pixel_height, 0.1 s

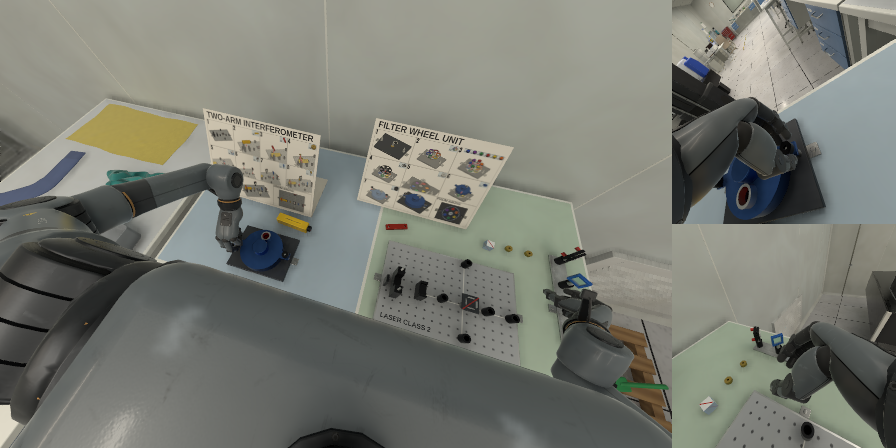R 566 585 107, 8 77 63, 99 0 -13, 29, tips 17 24 124, 26 69 125, 6 70 124, -13 41 67. L -337 689 307, 0 100 1, 14 -1 99, 24, tips 17 -26 123, 25 -67 124, 6 -67 124, -13 -40 64. Base. Head 17 62. Camera 747, 0 88 47, 100 0 0

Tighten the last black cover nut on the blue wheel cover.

R559294162500500500501t500499500i500500500m500501500r500500499 L235239058500443499501t500500500i500499501m500500500r500500502 B500500500
